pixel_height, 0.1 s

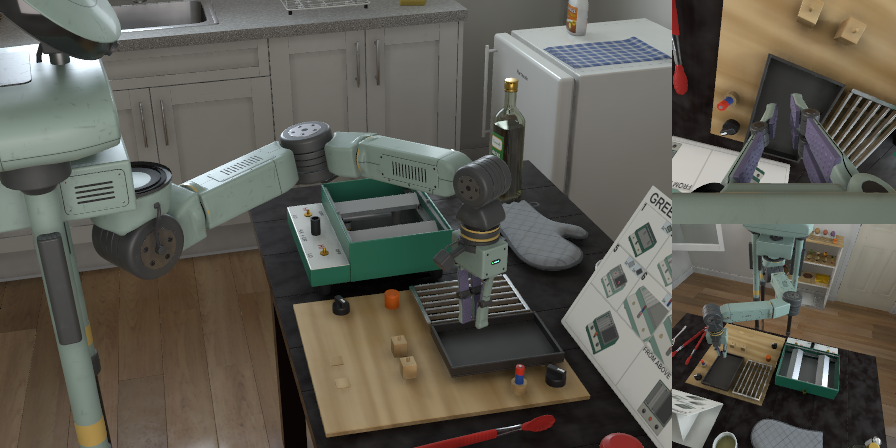R 208 830 1277, 0 100 0, -50 0 86, 16. Base. Camera 939, -2 45 89, 100 4 0

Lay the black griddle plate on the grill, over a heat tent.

R485328100500530500500 B500500500
